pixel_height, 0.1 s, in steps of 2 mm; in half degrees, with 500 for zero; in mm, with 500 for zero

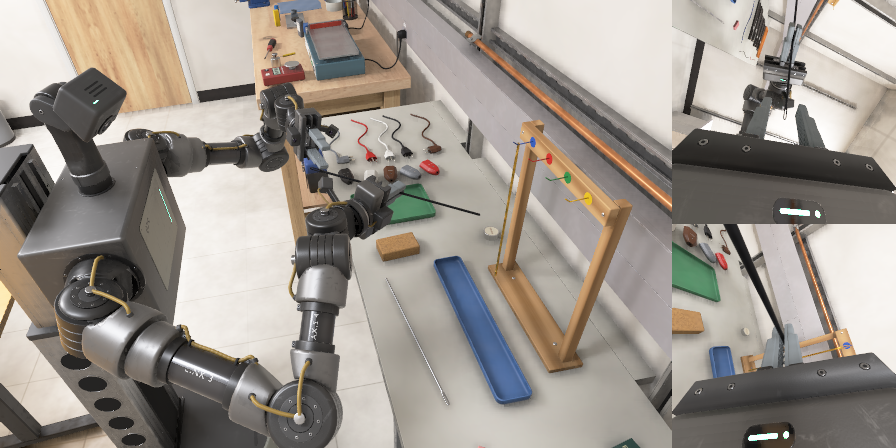R 77 564 781, 66 13 74, 25 -97 -5, 4. L -73 538 888, 40 5 -92, 18 -98 2, 35. Camera 1656, -5 64 77, 100 8 0

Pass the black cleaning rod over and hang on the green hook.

R408195543512512511496 L321153559500500500500
